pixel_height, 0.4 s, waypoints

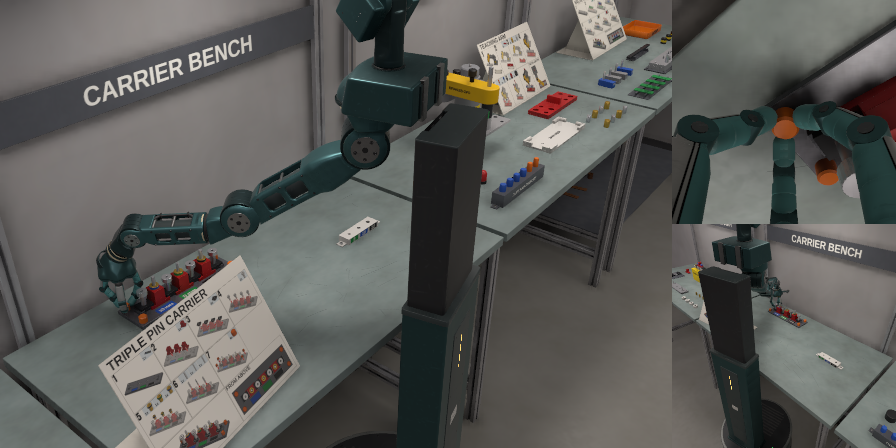R -555 1142 1496, 0 100 0, 97 0 -26, 16, tips 0 -15 151, 15 9 152, -14 8 152. Base. Camera 1174, -1 52 85, 100 1 0

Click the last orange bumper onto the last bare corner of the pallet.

R124304029500500500485t500512494i481491490m520491489 B500500500
